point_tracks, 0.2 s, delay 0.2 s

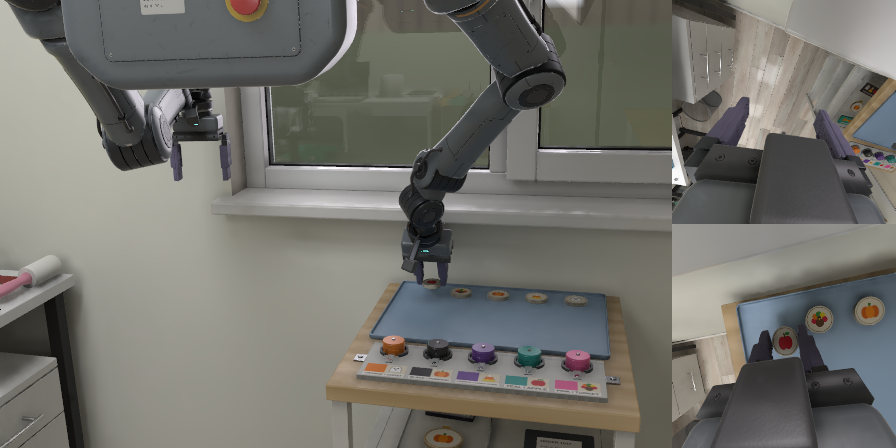R 198 109 1596, 18 70 69, 95 4 -29, 38. L -280 -105 1623, 4 96 27, 99 0 -13, 94. Base. Camera 586, -4 -96 -27
0: (425.1, 236.0, 1.513)
1: (417.2, 274.9, 1.605)
2: (445.0, 276.7, 1.588)
10: (196.3, 115.8, 1.591)
11: (227.7, 172.8, 1.615)
12: (175.0, 173.4, 1.630)
base: (0.000, 0.000, 0.000)

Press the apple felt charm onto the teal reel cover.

0: (450.3, 245.8, 1.419)
1: (440.5, 286.7, 1.511)
2: (469.4, 288.6, 1.495)
10: (196.4, 116.0, 1.591)
11: (227.8, 172.9, 1.615)
12: (175.1, 173.5, 1.630)
